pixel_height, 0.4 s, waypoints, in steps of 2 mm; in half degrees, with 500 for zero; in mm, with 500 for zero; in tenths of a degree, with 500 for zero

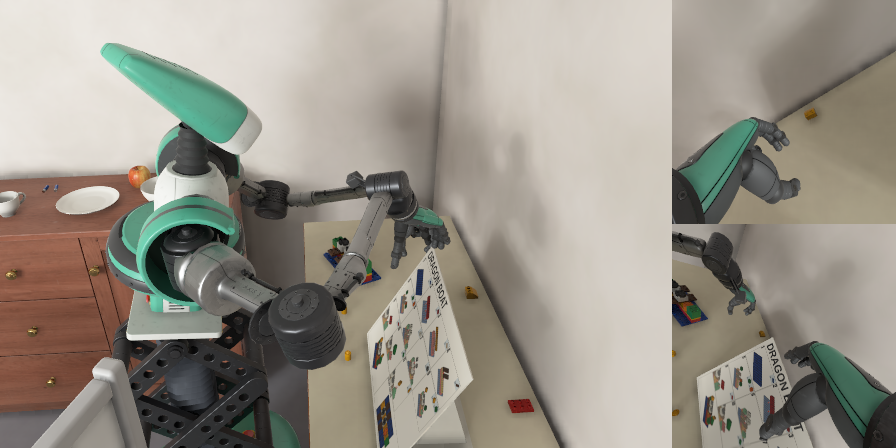R 147 657 1013, 1 100 -1, 71 0 70, 96, tips 15 -12 123, 21 106 124, 4 106 125, -13 107 122, -28 104 102. L 201 856 1325, 0 100 0, -98 0 -20, 51, tips 15 -14 124, 24 -79 126, 6 -79 126, -10 -40 66, -22 -39 59. Base. Camera 1700, -1 50 87, 100 2 0

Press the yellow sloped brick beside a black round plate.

R412251522500500500500 L450260412499517499499t500499500i500500500m500500500r500500500l500500500 B500500500
